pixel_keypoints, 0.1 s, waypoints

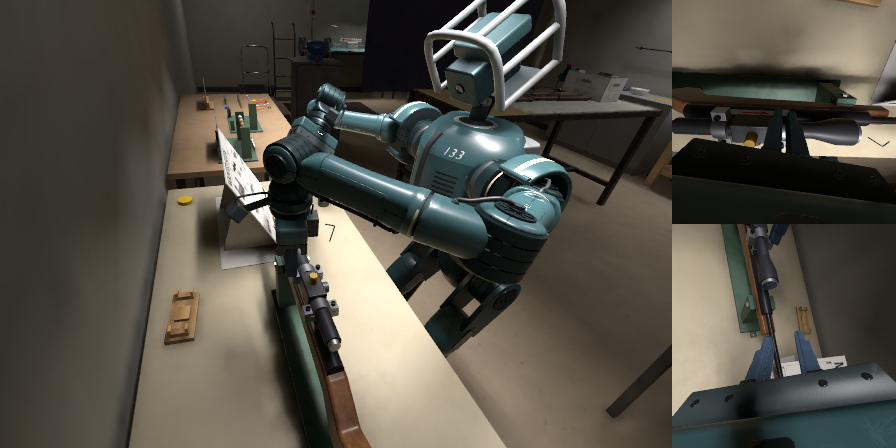R -89 -117 771, -36 92 -18, -73 -39 -56, 30. L -81 78 590, -7 83 56, -16 -56 81, 7. Base. Camera 629, 7 -83 -55

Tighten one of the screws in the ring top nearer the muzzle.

R480359500470432500453417499 L455478504457556500453567509 B499499500
